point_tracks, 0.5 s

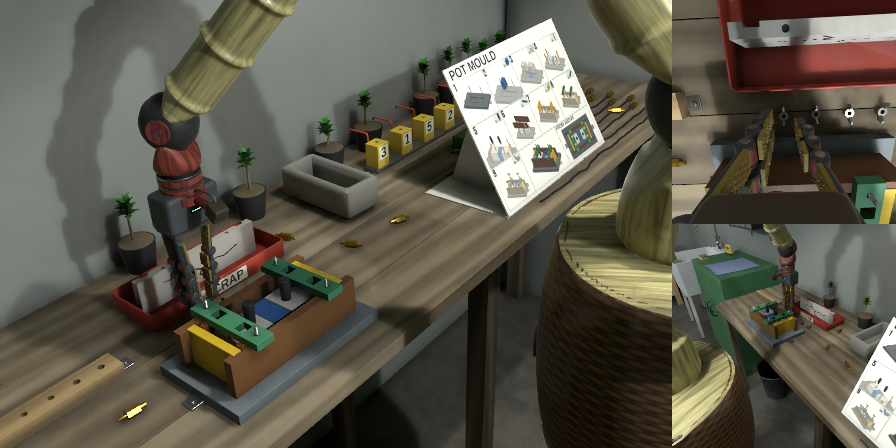R -208 103 1141, 7 87 49, 66 -40 63, 26. Camera 693, -7 -87 -49
0: (187.1, 221.7, 1.083)
1: (188.1, 296.6, 1.126)
2: (211.3, 282.9, 1.155)

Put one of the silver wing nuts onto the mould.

0: (191.3, 246.1, 1.103)
1: (192.0, 318.6, 1.147)
2: (215.1, 304.8, 1.175)
